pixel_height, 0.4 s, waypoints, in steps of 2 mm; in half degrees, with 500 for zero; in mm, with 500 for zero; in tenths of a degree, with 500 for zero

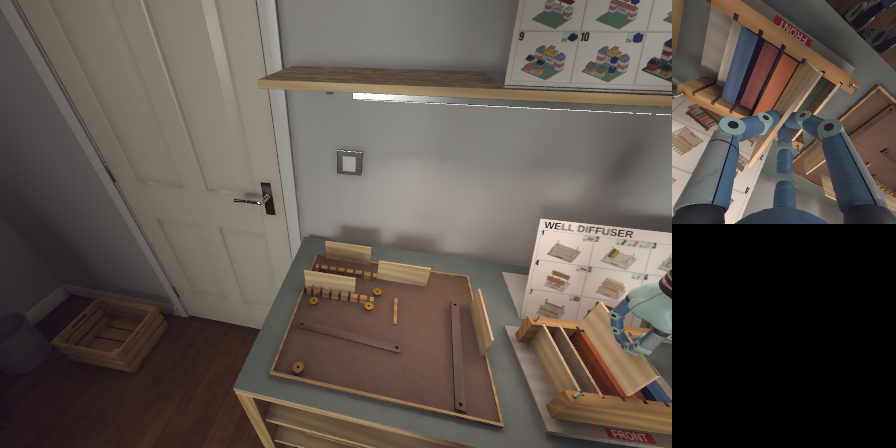R 581 509 286, 6 100 0, -99 6 14, 3, tips 0 -13 146, 7 5 145, -5 4 146. Base. Camera 1574, 0 60 80, 100 0 0

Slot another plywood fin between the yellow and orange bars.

R626343528503499502497t500508495i492494495m509493494 B500500500
